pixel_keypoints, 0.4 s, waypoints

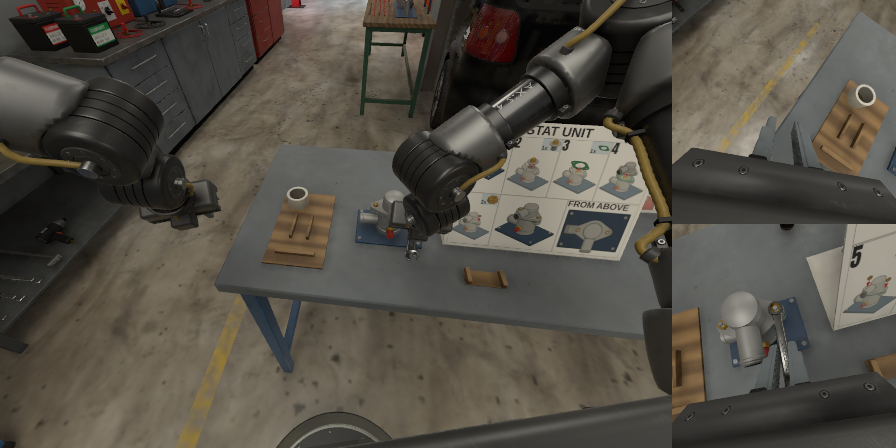R 171 1 610, 11 13 99, 98 13 -12, 12. L -275 -21 545, -15 17 97, 96 -21 19, 23. Base. Head -7 48. Camera 1431, 0 -67 -74

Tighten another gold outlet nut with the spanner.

R591477470572492475581492478 L339460499 B500500500 E500499
